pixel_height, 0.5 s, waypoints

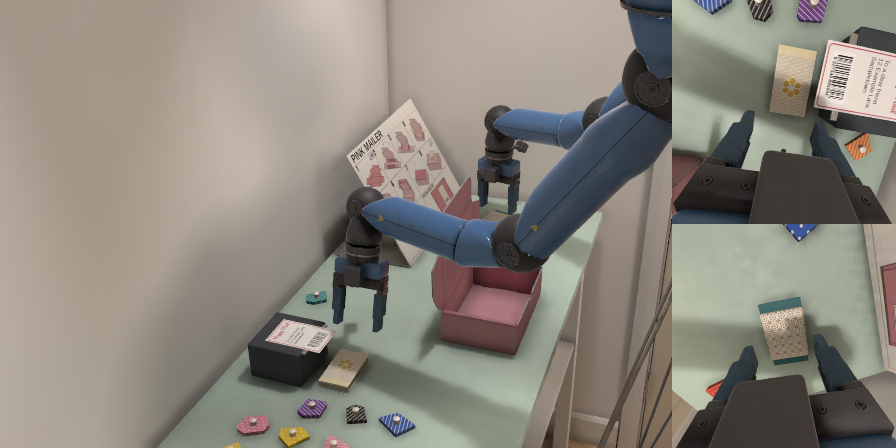R 358 916 1862, 0 100 -1, -78 1 63, 72. L -8 879 1313, -12 96 -26, -91 0 42, 71. Base. Camera 964, -3 45 89, 100 6 0

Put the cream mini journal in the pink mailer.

R496207039501501501500 L356340042502498500503 B500500500
